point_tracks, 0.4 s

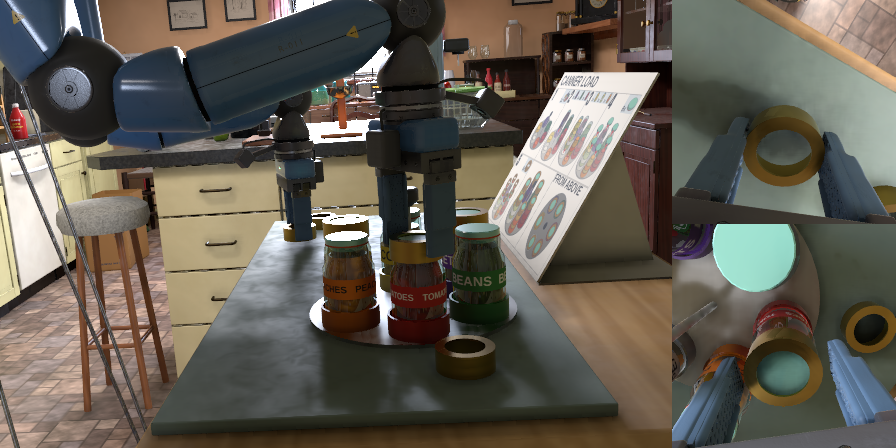R 84 14 740, 7 98 20, 48 14 -86, 68. L -62 9 1217, 7 98 21, -26 -19 95, 55. Base. Camera 290, -7 -98 -20
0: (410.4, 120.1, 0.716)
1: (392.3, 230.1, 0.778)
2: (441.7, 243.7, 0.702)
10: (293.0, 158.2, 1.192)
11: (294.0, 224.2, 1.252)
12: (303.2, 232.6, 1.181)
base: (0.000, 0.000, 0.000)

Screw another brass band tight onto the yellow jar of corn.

0: (408.5, 103.2, 0.713)
1: (386.3, 221.0, 0.745)
2: (441.9, 220.4, 0.729)
10: (307.3, 139.0, 1.130)
11: (299.1, 211.4, 1.177)
12: (326.8, 215.1, 1.132)
